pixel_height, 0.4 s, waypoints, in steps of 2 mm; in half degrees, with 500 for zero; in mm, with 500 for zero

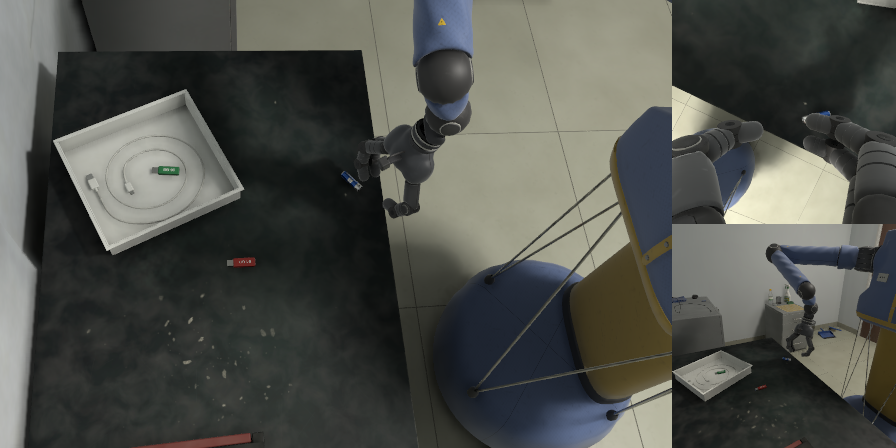R 227 1195 632, -29 96 -8, -49 -8 87, 50, tips 0 -37 163, 15 36 166, -15 36 166. Camera 1960, 11 90 42, 99 -12 0

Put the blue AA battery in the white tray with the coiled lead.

R360168382500479502513t500492507i500506505m500505505
